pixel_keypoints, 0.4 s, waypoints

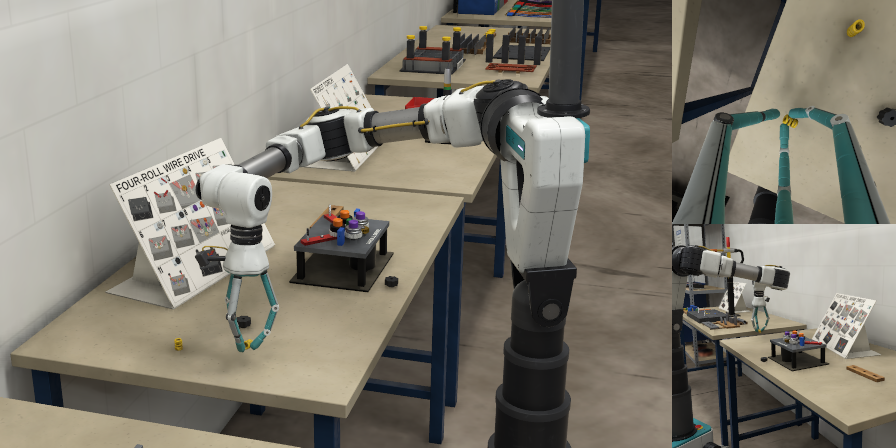R -173 228 1889, -3 97 25, 37 -22 90, 17, tips 0 -14 200, 13 8 200, -13 8 200. Base. Camera 927, -1 -94 -35

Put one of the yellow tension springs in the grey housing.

R417574514411668500414667493t500500500i496499498m504498499 B500500500
